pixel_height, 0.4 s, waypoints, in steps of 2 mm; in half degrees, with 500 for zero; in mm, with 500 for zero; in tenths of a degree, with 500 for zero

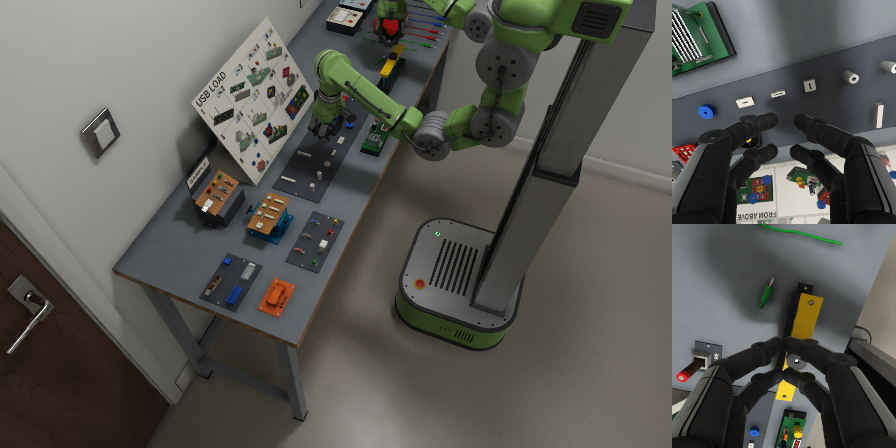R 170 1012 1466, 0 100 0, 99 0 -16, 0, tips 18 -7 146, 18 6 146, -18 5 146, -18 -8 146. L -35 1049 1079, -9 99 13, -65 4 -76, 15, tips 18 17 145, 18 -14 145, -18 -14 145, -18 14 145. Base. Camera 1997, 0 81 58, 100 1 0

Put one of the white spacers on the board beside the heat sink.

R389039493t500503499i500497499m500497498r500504498 L312168464518551519507t500502501i500496501m500496501r500505502 B500500500
